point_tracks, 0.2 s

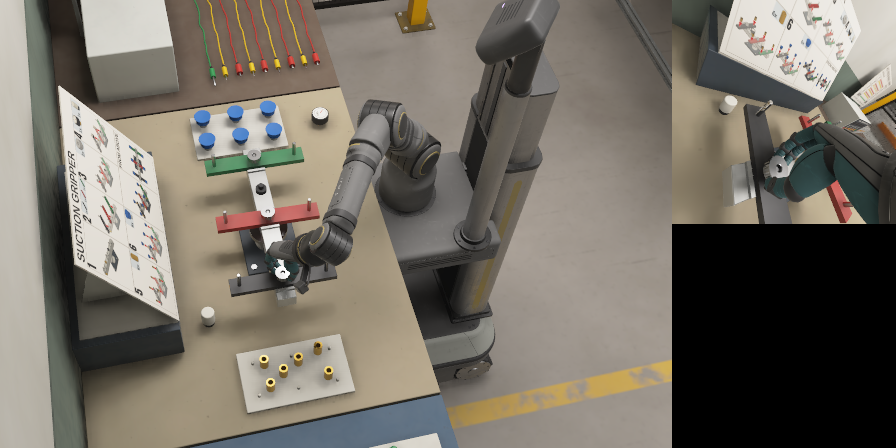R -107 98 1810, -4 57 82, -80 -51 32, 23, tips 12 21 105, 20 58 105, 6 57 105. Base. Camera 2491, 5 -57 -82
0: (281.3, 238.5, 1.711)
1: (290.4, 277.0, 1.803)
2: (273.8, 265.8, 1.817)
3: (0.012, 0.021, 0.105)
4: (0.020, 0.058, 0.105)
5: (0.006, 0.057, 0.105)
base: (0.000, 0.000, 0.000)

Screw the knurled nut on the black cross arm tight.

0: (281.6, 238.6, 1.712)
1: (287.5, 275.3, 1.806)
2: (276.2, 267.5, 1.815)
3: (0.013, 0.021, 0.105)
4: (0.020, 0.059, 0.105)
5: (0.006, 0.056, 0.105)
